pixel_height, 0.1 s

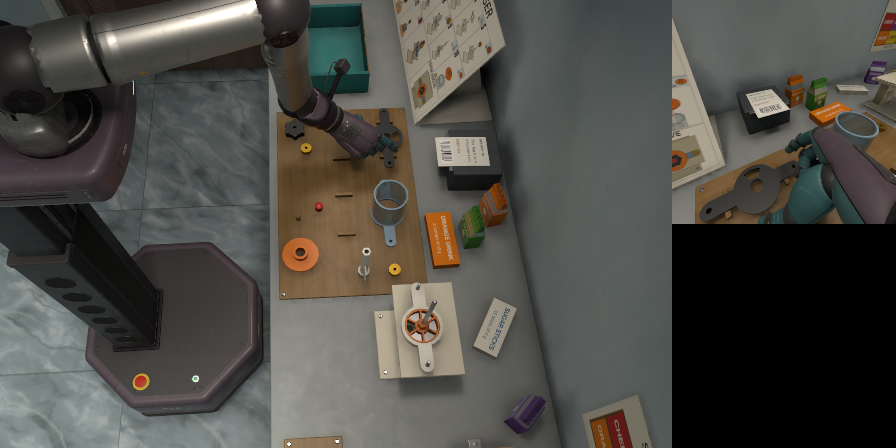R 109 1100 754, 40 82 41, 73 -2 -68, 60, tips 15 -4 124, 15 98 125, 6 44 74, -10 40 66, -21 39 59. Base. Camera 1163, 1 90 44, 100 -1 0

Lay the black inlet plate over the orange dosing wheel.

R381134047500500500499t500500500i500500500m500500499r500500500l500501500 B500500500
